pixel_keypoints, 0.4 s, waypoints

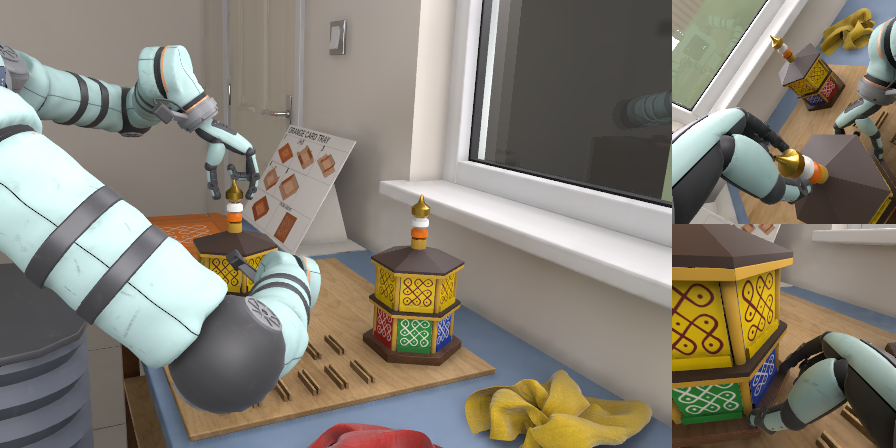R -112 153 936, -56 60 57, 58 -19 79, 34, tips 16 7 105, 14 70 105, 5 36 61. L -160 -49 925, -5 97 25, -98 0 -18, 23, tips 13 -15 105, 12 -64 105, 6 -36 62. Base. Camera 415, 3 -97 -25

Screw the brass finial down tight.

R468585502415657499440639503t496501500i498501500m500500500 L398334500384453489412449510t500500500i500501500m500500500 B500500500
